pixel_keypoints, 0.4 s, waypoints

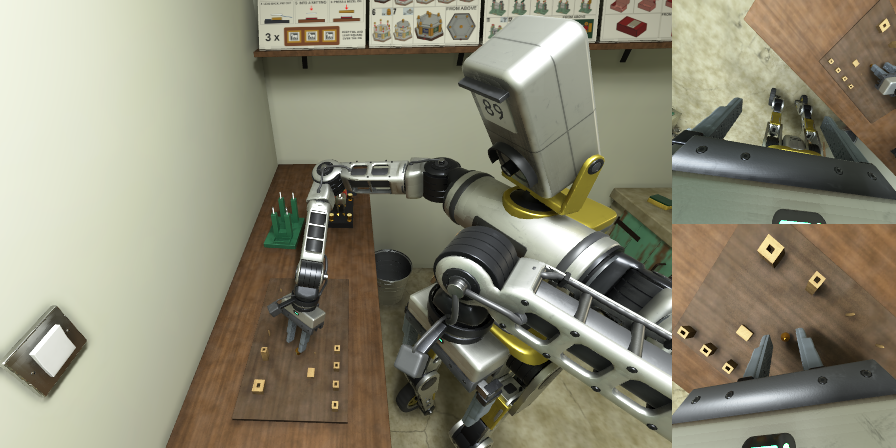R -104 310 832, -20 91 37, -76 -38 53, 34. L 140 205 434, 3 79 61, -47 -53 71, 110. Base. Camera 809, -3 -79 -61

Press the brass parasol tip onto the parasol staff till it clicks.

R468631524467693526455678520 L618642500 B500500500
